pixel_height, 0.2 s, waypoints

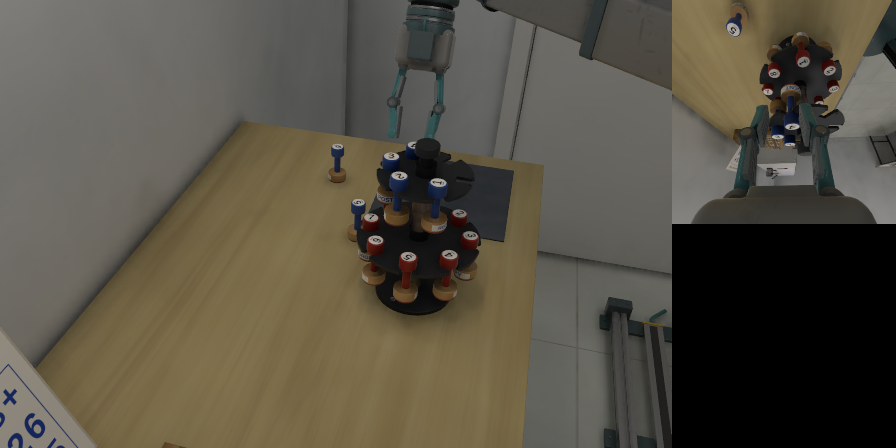R 110 449 846, -12 91 -40, 96 0 -29, 36. Base. Camera 664, 1 58 81, 100 -1 0

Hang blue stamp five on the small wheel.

R391146169500499500500
